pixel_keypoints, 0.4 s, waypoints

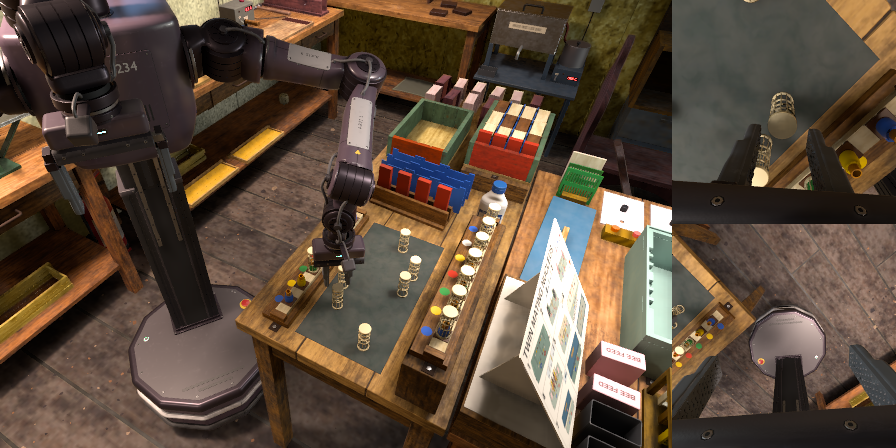R -292 -44 588, -2 74 68, -90 28 -33, 110. L 3 130 997, -2 73 68, -99 7 -11, 39. Base. Camera 864, 2 -74 -68

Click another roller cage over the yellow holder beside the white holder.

R259333501 L503530500489585500513581500 B500500500
